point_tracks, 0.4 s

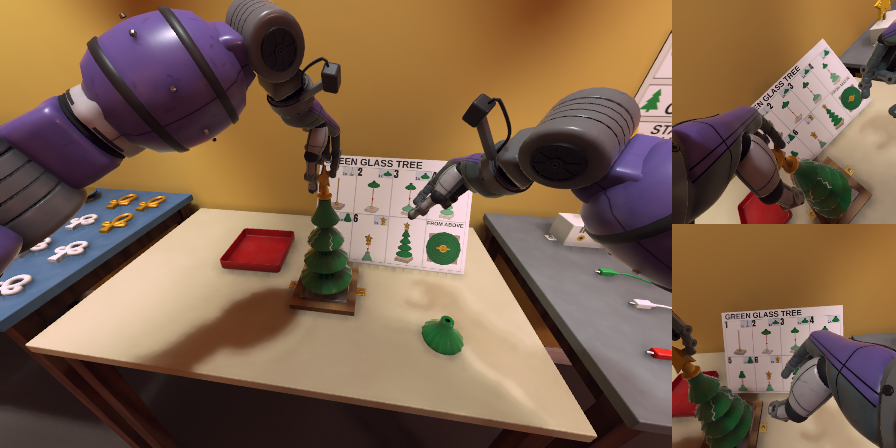R 142 -32 434, -56 55 62, 39 -48 78, 22, tips 15 21 125, 15 72 125, 6 44 74, -10 40 66. L -22 -85 456, 0 85 52, -42 47 -78, 41, tips 15 -7 124, 17 -83 125, 6 -44 74, -10 -40 66. Base. Head 8 32. Camera 473, 0 -85 -52
0: (480.7, 155.1, 0.360)
1: (414.9, 209.8, 0.418)
2: (418.3, 199.5, 0.451)
3: (0.015, 0.021, 0.125)
4: (0.015, 0.072, 0.125)
5: (0.006, 0.044, 0.074)
6: (-0.010, 0.040, 0.066)
10: (321.0, 103.7, 0.394)
11: (314.6, 182.1, 0.432)
12: (329.9, 171.1, 0.480)
13: (0.015, -0.007, 0.124)
14: (0.017, -0.083, 0.125)
15: (0.006, -0.044, 0.074)
16: (-0.010, -0.040, 0.066)
base: (0.000, 0.000, 0.000)
head: (0.138, 0.550)

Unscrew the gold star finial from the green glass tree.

0: (480.4, 155.1, 0.360)
1: (414.7, 209.8, 0.418)
2: (418.1, 199.4, 0.451)
4: (0.015, 0.073, 0.125)
5: (0.006, 0.044, 0.075)
10: (299.8, 103.6, 0.397)
11: (294.4, 181.5, 0.436)
12: (313.9, 170.2, 0.484)
14: (0.015, -0.088, 0.125)
head: (0.137, 0.550)
